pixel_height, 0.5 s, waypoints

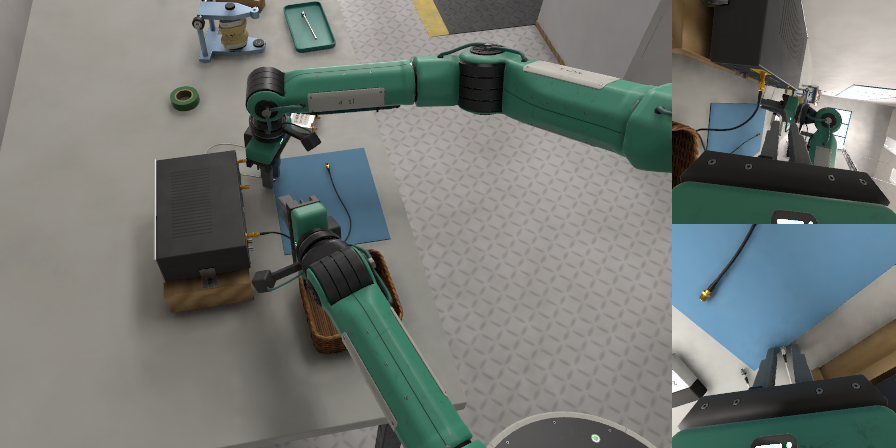R -131 889 790, -5 100 -2, -33 -4 -94, 22. L -80 747 595, -41 34 85, -6 -94 35, 14. Camera 907, 0 80 60, 100 0 0

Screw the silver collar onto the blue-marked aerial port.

R270178013 L286208161499500500500
